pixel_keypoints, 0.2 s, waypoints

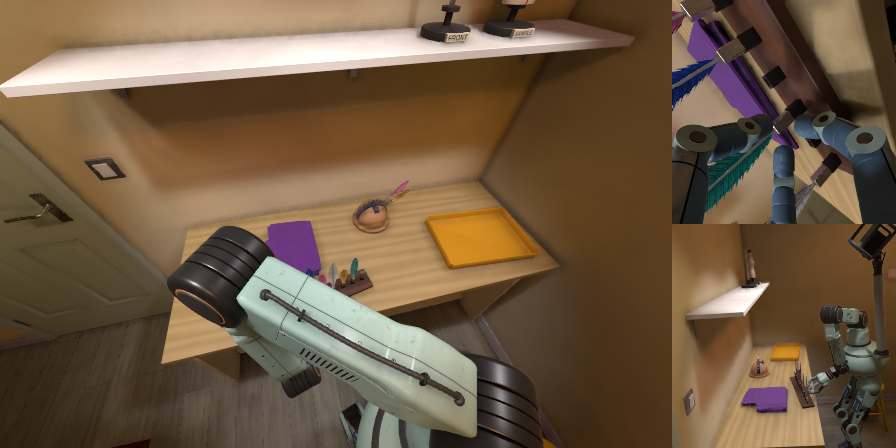R -137 276 785, -23 -21 95, -74 67 -4, 21, tips 0 -18 146, 16 9 147, -16 9 146. Base. Camera 834, 0 -66 -76

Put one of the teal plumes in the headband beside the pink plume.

R458662508t500501500i500500500m500500500 B500500500
